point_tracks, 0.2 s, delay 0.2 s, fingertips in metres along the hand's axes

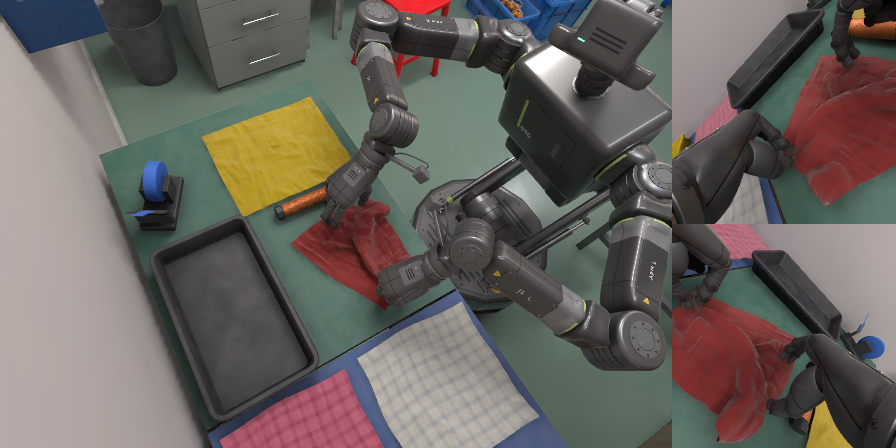R 25 -25 917, -7 45 89, -76 56 -34, 67, tips 15 6 124, 24 87 125, 6 87 125, -10 40 66, -21 39 60. L 111 134 863, -6 45 89, 95 -25 19, 0, tips 18 -36 125, 21 -50 126, 7 -45 124, -10 -43 56, -22 -42 51. Base. Camera 1644, 7 -45 -89
0: (352.3, 181.6, 0.810)
1: (361.3, 200.6, 0.931)
2: (331.6, 222.4, 0.902)
3 thumb: (0.015, 0.006, 0.124)
4 index: (0.024, 0.087, 0.125)
5 middle: (0.006, 0.087, 0.125)
6 ring: (-0.010, 0.040, 0.066)
7 little: (-0.021, 0.039, 0.060)
10: (401.0, 267.7, 0.756)
11: (393.7, 287.2, 0.865)
12: (384.7, 289.9, 0.861)
13 thumb: (0.018, -0.036, 0.125)
14 index: (0.021, -0.050, 0.126)
15 middle: (0.007, -0.045, 0.124)
16 ring: (-0.010, -0.043, 0.056)
17 little: (-0.022, -0.042, 0.051)
base: (0.000, 0.000, 0.000)

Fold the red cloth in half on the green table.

0: (352.4, 181.8, 0.810)
1: (361.6, 200.6, 0.932)
2: (331.8, 222.6, 0.902)
5 middle: (0.006, 0.088, 0.125)
10: (409.4, 263.2, 0.759)
11: (401.0, 283.1, 0.868)
12: (392.1, 285.7, 0.864)
13 thumb: (0.018, -0.058, 0.116)
14 index: (0.020, -0.037, 0.120)
15 middle: (0.005, -0.038, 0.120)
17 little: (-0.021, -0.042, 0.051)
